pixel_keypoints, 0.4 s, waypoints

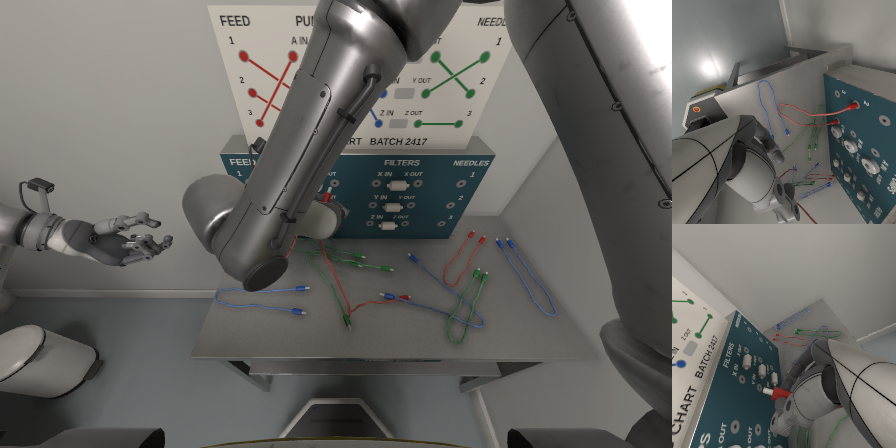R -22 -50 473, 5 -34 94, 90 43 11, 0, tips 18 39 121, 19 63 123, 7 48 68, -11 46 61. L -356 15 465, 95 -22 21, 0 -69 -72, 17, tips 16 -28 122, 17 -74 123, 7 -47 80, -11 -44 71. Base. Head 0 46. Camera 686, 0 -69 -72

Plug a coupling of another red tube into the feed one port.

R441472719436462669441466673t503523489i504478487m500500500r500500500 L261530499323499493335520503t500500500i500500500m500500500r500500500 B500500500
